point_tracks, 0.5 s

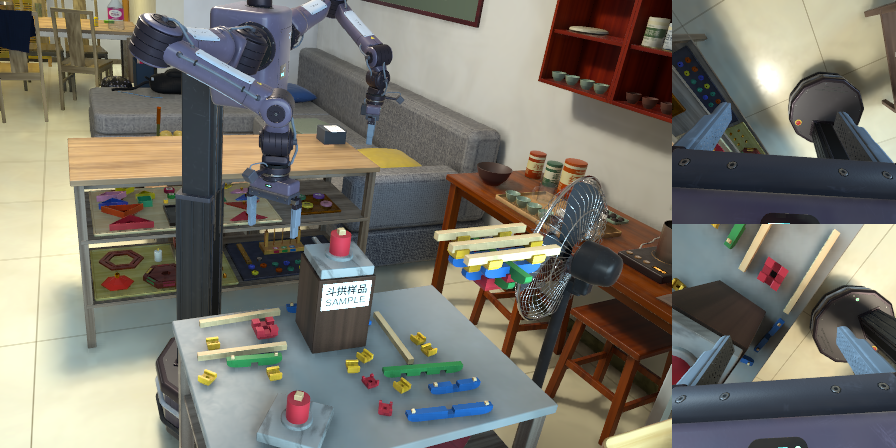R -150 5 1391, -8 92 37, -87 -25 43, 110. L 123 -313 2104, -10 91 41, -12 40 -91, 110. Base. Camera 854, 10 -91 -41
0: (273.9, 176.8, 1.347)
1: (294.7, 232.1, 1.364)
2: (249.5, 218.3, 1.419)
10: (373.6, 102.5, 2.055)
11: (368.0, 140.5, 2.045)
12: (370.5, 131.0, 2.163)
base: (0.000, 0.000, 0.000)

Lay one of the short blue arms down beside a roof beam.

0: (298.3, 179.8, 1.449)
1: (307.2, 228.0, 1.470)
2: (287.1, 226.1, 1.482)
10: (373.7, 102.5, 2.056)
11: (368.1, 140.5, 2.046)
12: (370.6, 131.1, 2.165)
